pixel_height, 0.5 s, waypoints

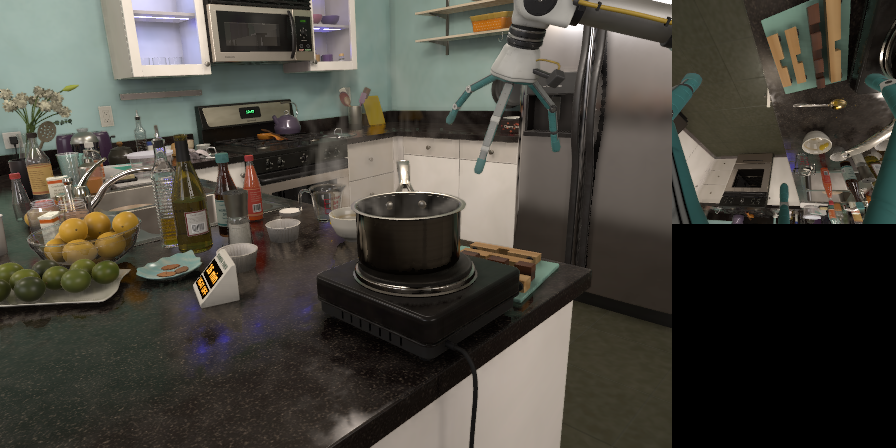R 299 145 954, -13 94 32, -99 -12 -7, 175, tips 0 -125 183, 107 62 182, -107 62 182. Base. Camera 371, -2 28 96, 100 5 0

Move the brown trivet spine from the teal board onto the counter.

R492168193494482493500t500501499i500500500m499500500 B500500500
